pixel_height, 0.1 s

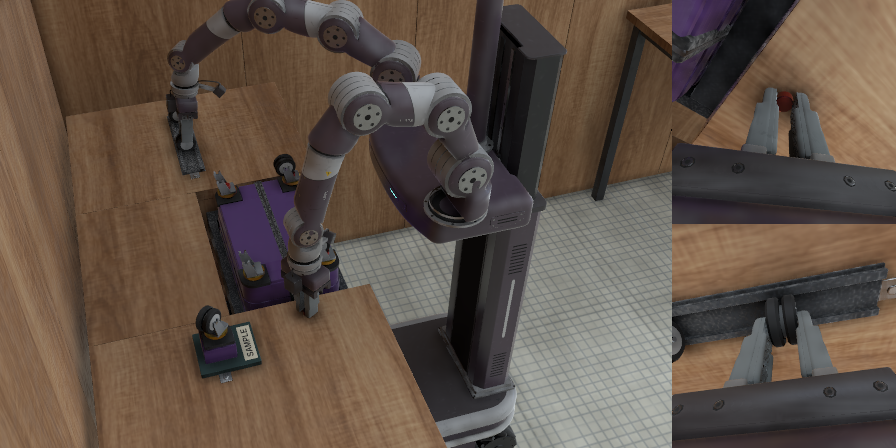R -402 1221 1756, -10 99 -3, 29 0 -96, 27. L -73 1254 1173, 0 100 0, 73 0 -68, 16. Base. Camera 1273, -1 66 75, 100 1 0

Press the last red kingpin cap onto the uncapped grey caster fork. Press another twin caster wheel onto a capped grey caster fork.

R184129063500500500473 L306304024500500500484 B500500500
